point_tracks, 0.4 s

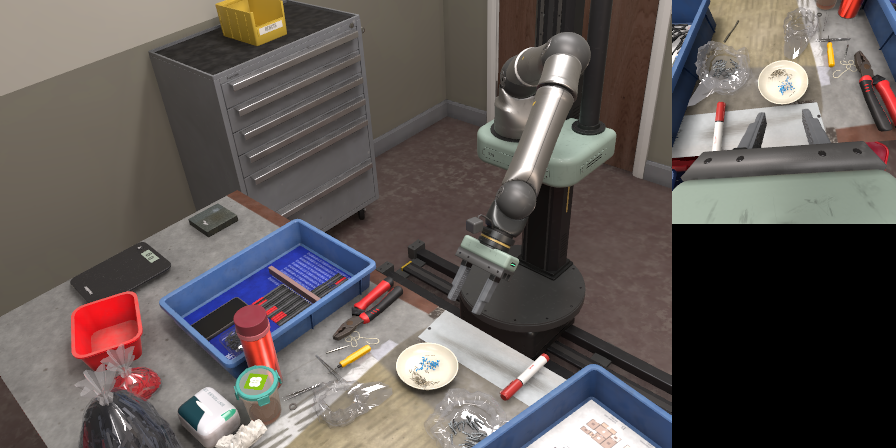R 259 154 1295, -42 90 8, -65 -37 66, 51. Base. Camera 1001, -13 -81 -57
0: (491.4, 246.2, 1.286)
1: (479.1, 308.4, 1.272)
2: (450.9, 292.4, 1.319)
base: (0.000, 0.000, 0.000)

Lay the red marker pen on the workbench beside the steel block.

0: (535.0, 272.5, 1.242)
1: (522.8, 337.2, 1.228)
2: (492.0, 319.7, 1.275)
